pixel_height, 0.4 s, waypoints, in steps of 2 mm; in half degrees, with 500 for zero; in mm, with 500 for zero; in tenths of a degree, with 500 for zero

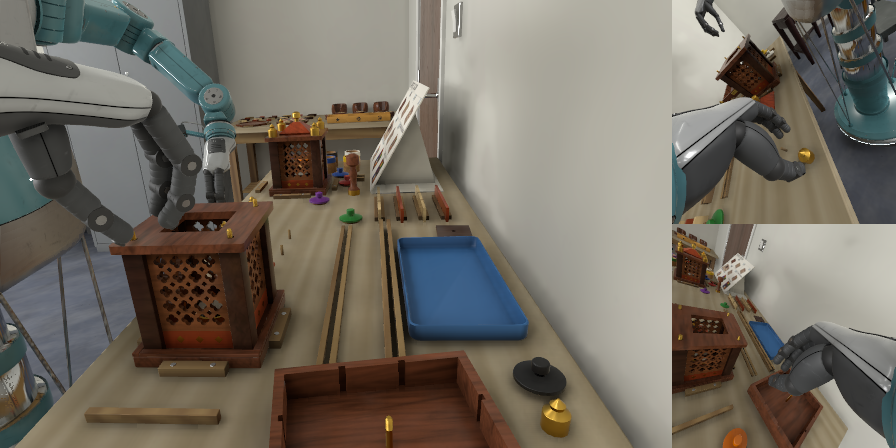R -146 95 299, 6 93 35, 79 -26 56, 16, tips 15 31 125, 24 63 125, 6 63 126. L -257 265 881, 0 100 0, -18 0 98, 52, tips 15 -13 124, 24 -80 126, 7 -80 125. Base. Camera 1153, -2 34 94, 100 5 0

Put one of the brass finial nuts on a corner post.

R139214529500500500501t500499500i500500500m500500500 L222219428500500500476t500487500i500513500m500513500 B500500500
